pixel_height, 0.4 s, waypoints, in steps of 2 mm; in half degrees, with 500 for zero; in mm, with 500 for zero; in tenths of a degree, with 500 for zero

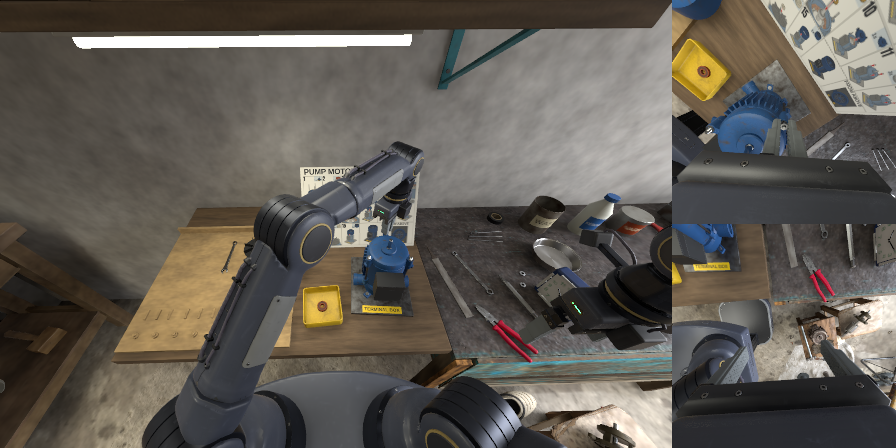R 372 404 133, 0 100 0, 100 0 3, 104. L 148 501 458, 0 100 0, 67 0 75, 9. Base. Camera 1576, 0 73 69, 100 0 0

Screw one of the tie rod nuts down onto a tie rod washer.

L386228537499602500491 B500500500
